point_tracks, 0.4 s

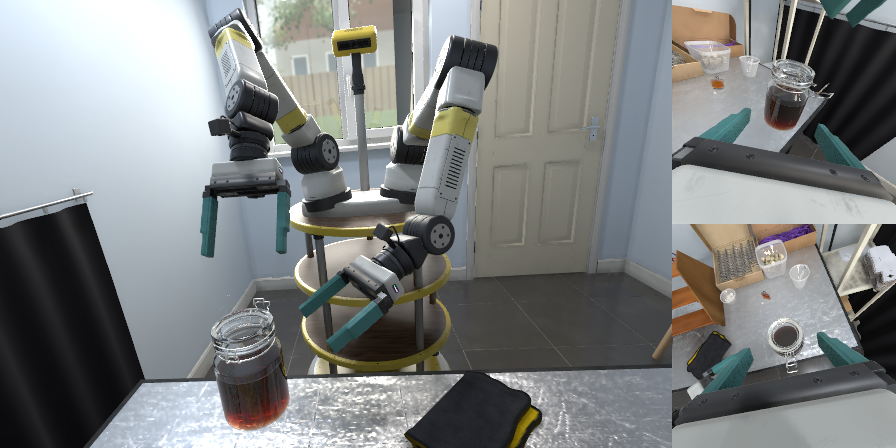R -146 37 540, 2 96 -29, -99 6 12, 110. L -26 170 579, -77 58 -26, -45 -21 87, 110. Camera 432, -9 -96 -28
0: (247.1, 177.0, 0.575)
1: (282.9, 244.2, 0.533)
2: (204.5, 248.4, 0.548)
10: (371.8, 279.2, 0.610)
11: (305.1, 307.0, 0.635)
12: (336.9, 342.8, 0.523)

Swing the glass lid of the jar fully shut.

0: (247.4, 166.1, 0.580)
1: (283.1, 231.9, 0.538)
2: (205.4, 236.4, 0.553)
10: (378.0, 267.2, 0.610)
11: (311.9, 296.6, 0.637)
12: (344.7, 330.2, 0.524)
